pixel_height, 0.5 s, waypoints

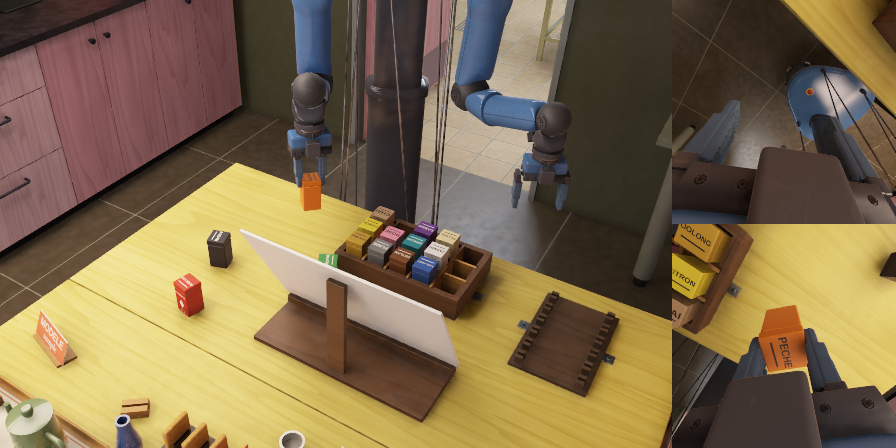R -61 892 1376, -1 100 -9, -97 -3 -23, 44. L 482 946 1361, 0 100 0, -100 0 7, 94. Base. Camera 1074, 0 60 80, 100 0 0

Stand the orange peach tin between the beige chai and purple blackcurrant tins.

R380184181497434499497 L536201127 B500500500
